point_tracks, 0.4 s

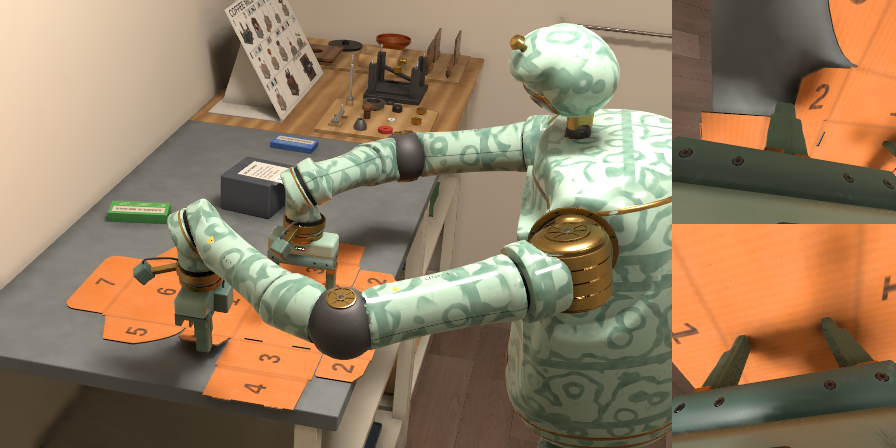R -59 126 1867, -5 90 44, -98 -14 17, 84. L -202 181 1683, -3 82 57, 22 -55 81, 0. Base. Camera 1781, 5 -90 -42
0: (302.8, 233.9, 1.815)
1: (329.9, 301.6, 1.859)
2: (270.7, 292.6, 1.876)
10: (200.0, 279.0, 1.615)
11: (205.3, 337.1, 1.691)
12: (201.2, 345.4, 1.675)
base: (0.000, 0.000, 0.000)

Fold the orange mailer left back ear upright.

0: (302.5, 240.3, 1.819)
1: (330.0, 307.4, 1.863)
2: (270.7, 298.6, 1.881)
10: (198.8, 273.2, 1.607)
11: (210.4, 316.2, 1.704)
12: (206.5, 326.6, 1.691)
